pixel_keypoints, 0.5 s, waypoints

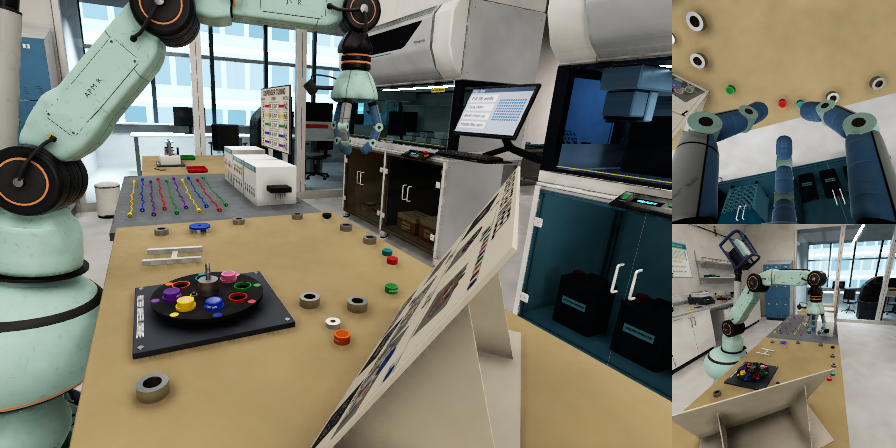R 34 -162 826, -4 96 28, 37 -25 89, 37, tips 0 -27 147, 23 14 147, -23 14 147. Base. Camera 328, 4 -96 -27

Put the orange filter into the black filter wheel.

R516385314509493317516483324i500500499m500500500 B500500500
